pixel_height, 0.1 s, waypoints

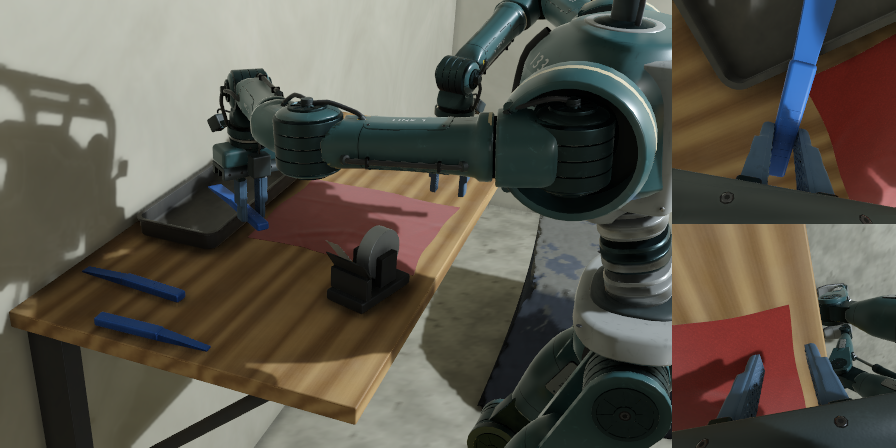R 219 625 1414, 1 100 -1, 92 -1 -39, 42. L -126 610 1264, 0 100 -1, 86 0 51, 21. Base. Camera 683, 1 45 89, 100 -2 0

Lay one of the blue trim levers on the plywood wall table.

R447186057 L303196072500578500480 B500500500
